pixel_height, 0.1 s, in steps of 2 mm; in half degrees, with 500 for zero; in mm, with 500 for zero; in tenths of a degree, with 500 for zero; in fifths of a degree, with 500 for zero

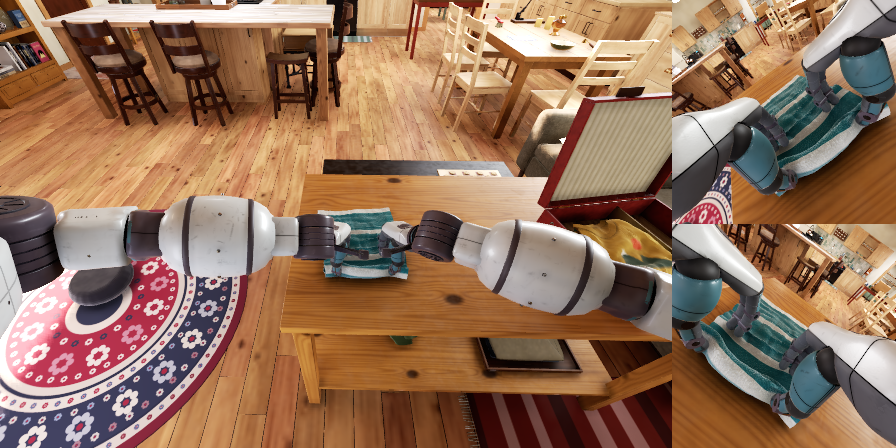R 147 632 492, -5 100 1, -17 -2 99, 45, tips 22 25 153, 30 91 155, 6 90 154. L 11 631 489, 6 100 2, -18 3 -98, 45, tips 21 -25 153, 29 -90 155, 6 -91 155. Base. Head 0 45. Camera 1448, 0 71 71, 100 0 0

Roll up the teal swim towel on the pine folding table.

R388256409500500500499t500500500i500500500m500500500 L339256410500500500499t500500500i500500500m500500500 B500500500
